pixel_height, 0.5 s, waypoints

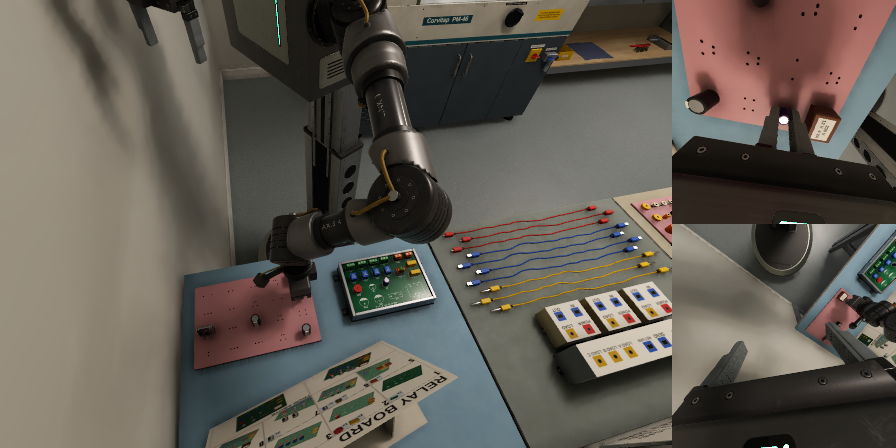R -285 300 625, 0 100 0, 88 0 -47, 110. L -58 782 363, 0 100 0, -23 0 97, 15. Camera 813, 4 80 60, 100 -5 0

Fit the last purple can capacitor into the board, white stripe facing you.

R174045513500500500500 L298286058501500499496
